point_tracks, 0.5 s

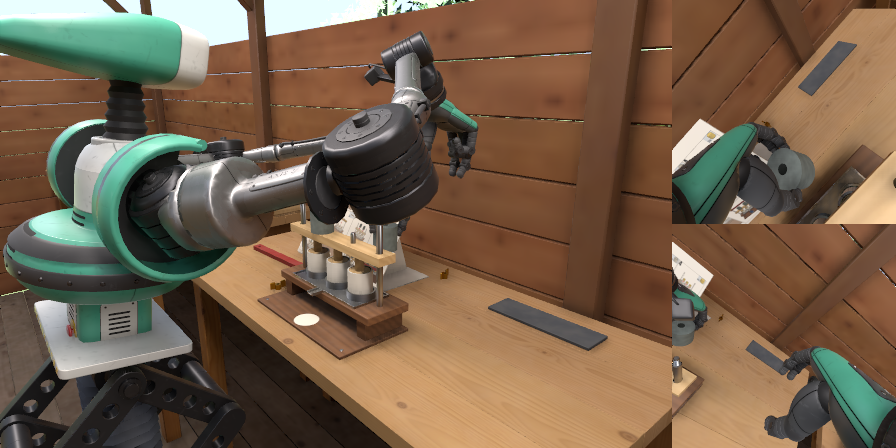R 189 -92 874, 3 96 29, 81 -19 56, 60, tips 15 9 124, 23 84 125, 6 84 125, -10 40 66, -21 39 59. L 118 11 1167, -16 97 21, -90 -6 -42, 51, tips 15 -14 124, 24 -80 126, 6 -80 125, -10 -42 57, -21 -40 52. Base. Camera 553, -3 -96 -28
0: (444.0, 102.0, 0.839)
1: (425.7, 174.4, 0.852)
2: (456.5, 168.4, 0.896)
3: (0.015, 0.009, 0.124)
4: (0.023, 0.084, 0.125)
5: (0.006, 0.084, 0.125)
6: (-0.010, 0.040, 0.066)
7: (-0.021, 0.039, 0.059)
10: (393.9, 177.9, 1.142)
11: (371.4, 226.8, 1.152)
12: (397.3, 228.5, 1.182)
13: (0.015, -0.014, 0.124)
14: (0.024, -0.080, 0.126)
15: (0.006, -0.080, 0.125)
16: (-0.010, -0.042, 0.057)
17: (-0.021, -0.040, 0.052)
base: (0.000, 0.000, 0.000)

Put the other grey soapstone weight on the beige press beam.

0: (443.8, 101.7, 0.839)
1: (425.5, 174.2, 0.851)
2: (456.4, 168.2, 0.896)
10: (368.9, 145.6, 1.079)
11: (346.6, 196.8, 1.100)
12: (370.3, 200.1, 1.114)
13: (0.017, -0.037, 0.120)
14: (0.023, -0.068, 0.124)
15: (0.006, -0.068, 0.123)
16: (-0.010, -0.042, 0.056)
17: (-0.022, -0.041, 0.051)
